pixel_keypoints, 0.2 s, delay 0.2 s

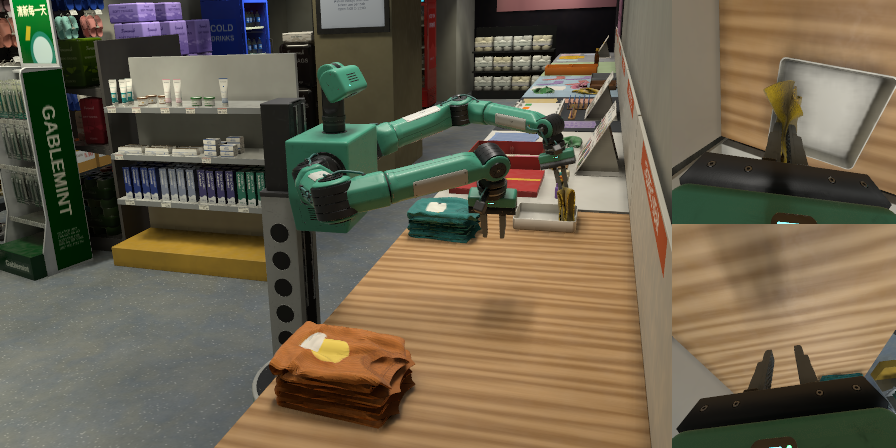R 393 20 1691, 17 79 60, -94 -5 33, 30. L 762 -127 2277, 28 94 21, -89 17 41, 8. Base. Camera 727, -5 -95 -30

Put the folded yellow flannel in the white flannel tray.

R654452500 L705401509711452507717450509 B500500500
